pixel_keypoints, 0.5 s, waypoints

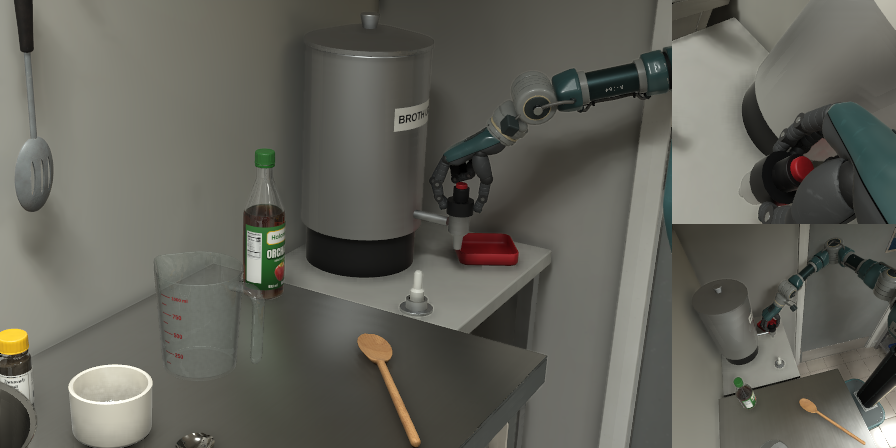R 217 -37 1941, -4 94 34, -94 -15 29, 43, tips 14 18 124, 24 76 125, 6 76 125, -10 42 57, -22 41 52. Base. Camera 776, 3 -94 -35

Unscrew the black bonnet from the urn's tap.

R629367500634477489613458511t501496500i500503500m500504500r500499502l500500500 B500499500
